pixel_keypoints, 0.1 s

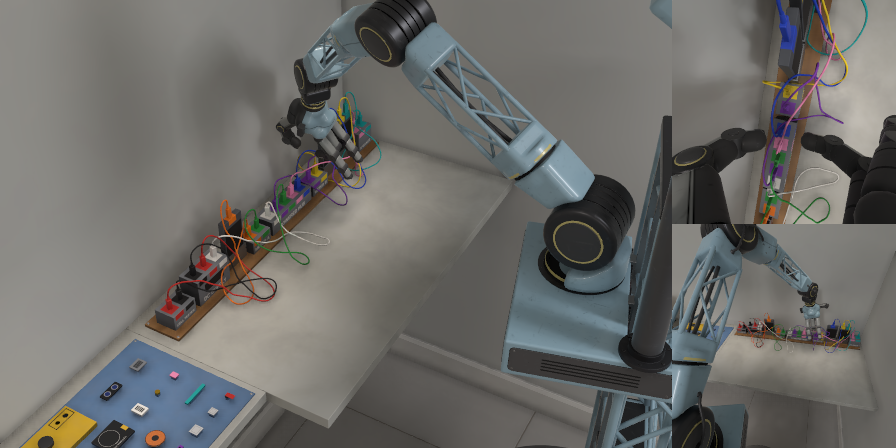R -71 -185 2388, -9 57 82, 90 40 -18, 41, tips 0 -33 158, 30 125 157, 0 31 160, -30 125 157. Base. Camera 2290, -2 -79 -61

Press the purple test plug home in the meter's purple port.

R469343506456384506480399504t500500500i500500500m500500500r500500501 B500500500
